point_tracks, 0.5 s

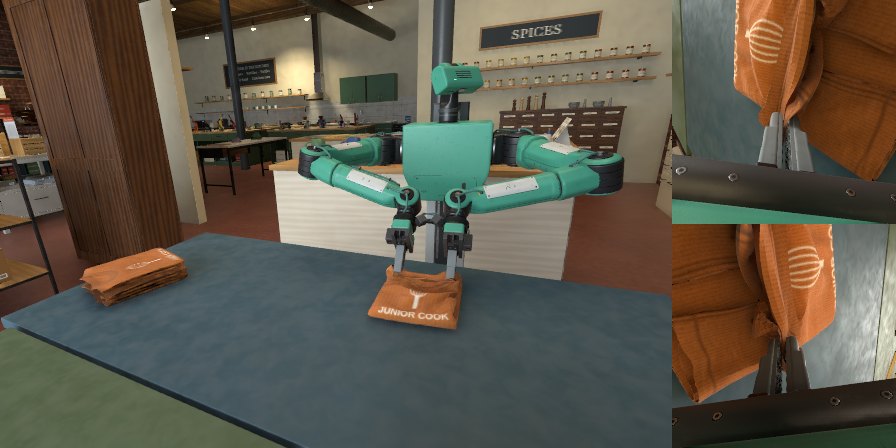R 163 119 931, -22 87 -44, -28 -48 -83, 5. L 285 128 883, -22 87 -44, 27 49 83, 4. Base. Camera 459, -5 -95 -30
0: (403.3, 228.0, 0.983)
1: (398.0, 270.2, 0.941)
2: (396.7, 266.5, 0.920)
10: (453.4, 232.0, 0.936)
11: (449.6, 276.4, 0.893)
12: (449.6, 272.8, 0.873)
base: (0.000, 0.000, 0.000)

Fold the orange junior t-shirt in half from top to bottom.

0: (404.7, 230.7, 1.008)
1: (399.2, 271.6, 0.964)
2: (398.0, 268.0, 0.944)
10: (454.1, 235.0, 0.960)
11: (450.4, 278.1, 0.916)
12: (450.4, 274.6, 0.897)
